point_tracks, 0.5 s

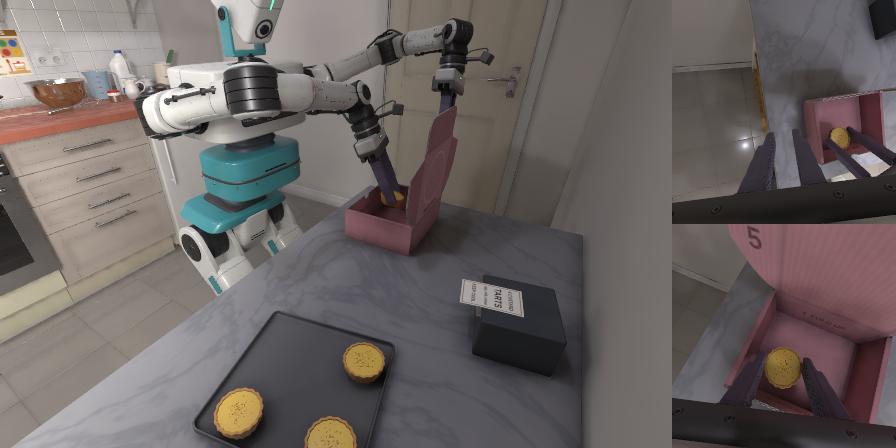R 149 -78 870, 41 85 34, -31 48 -82, 56. L 293 -234 912, -6 97 25, -52 19 -83, 27. Base. Camera 1242, -1 -87 -50
0: (375.2, 150.6, 0.829)
1: (394.4, 187.2, 0.901)
2: (389.7, 199.0, 0.839)
10: (448.4, 90.7, 0.882)
11: (440.0, 137.2, 0.893)
12: (444.3, 137.7, 0.932)
base: (0.000, 0.000, 0.000)

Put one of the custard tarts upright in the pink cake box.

0: (374.4, 166.4, 0.850)
1: (393.3, 200.9, 0.922)
2: (388.6, 213.3, 0.860)
10: (448.4, 90.9, 0.883)
11: (440.0, 137.3, 0.893)
12: (444.3, 137.8, 0.932)
